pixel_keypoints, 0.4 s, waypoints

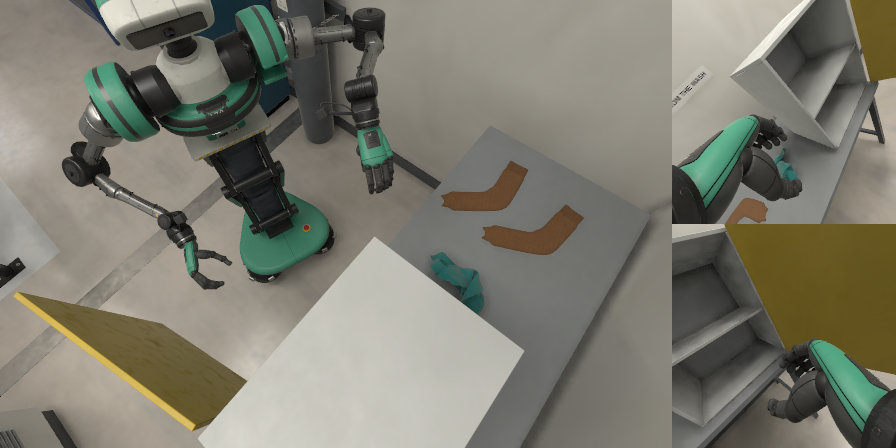R -344 149 990, 86 38 34, -22 88 -43, 50, tips 15 14 124, 21 79 126, 4 79 126, -13 80 122, -27 82 109. L 88 -120 857, 10 55 83, -23 -80 55, 63, tips 15 -8 124, 21 -86 125, 4 -86 125, -12 -86 122, -27 -89 109. Base. Camera 1993, -5 -40 -91

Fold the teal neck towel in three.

R351551447392556478388584475t500501500i500500500m500499500r500499500l500499500 L531380500527416497536446502t501500500i500500500m500499500r500500500l500500500 B500500500
